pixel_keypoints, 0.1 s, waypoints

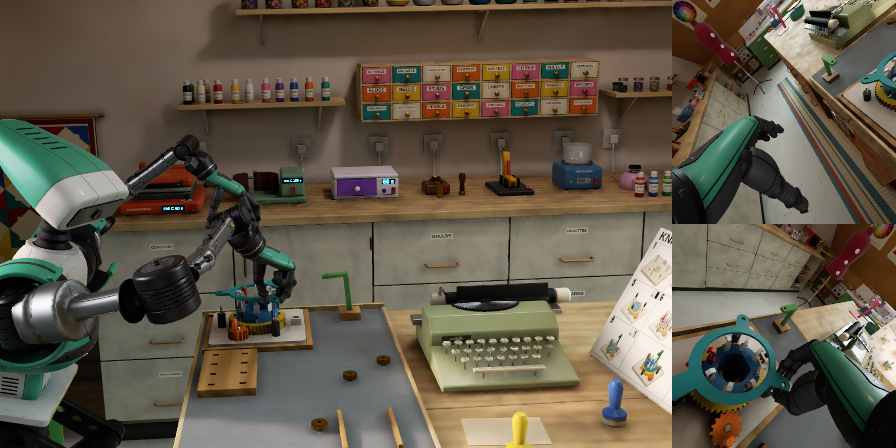R -136 159 1870, -1 95 30, 82 -16 55, 15, tips 15 32 124, 23 62 125, 7 62 125, -10 43 56, -22 42 51. L -263 -1 2188, 2 97 22, -100 4 -7, 96, tips 15 12 123, 21 -106 124, 4 -106 125, -13 -107 122, -28 -104 102. Base. Camera 701, -2 -97 -23

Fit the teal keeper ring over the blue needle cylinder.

R437539503434618504441616500t503530487i498484494m499484492r500500500l500500500 L394428499373499500419497500 B500500500
